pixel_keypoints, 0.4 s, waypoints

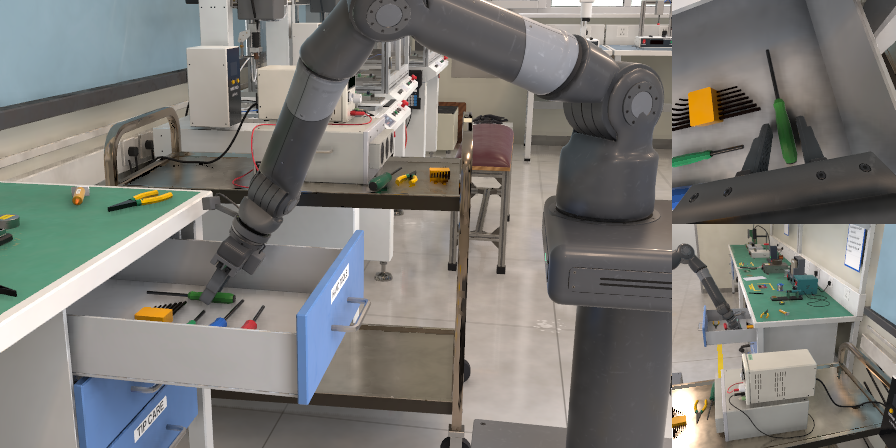R -219 120 1445, -52 79 33, 21 -26 94, 35. Camera 520, 0 -96 -27

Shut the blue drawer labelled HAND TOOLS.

R459413453418505453428492455
